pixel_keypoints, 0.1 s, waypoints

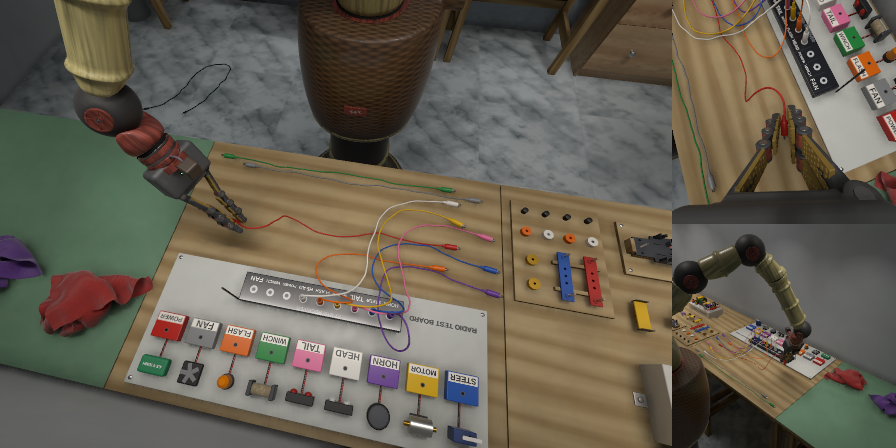R -210 -8 643, 43 58 69, -51 79 -34, 11. Base. Camera 680, -1 -42 -91

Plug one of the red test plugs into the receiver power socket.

R396463507432543407423551417 B500500500
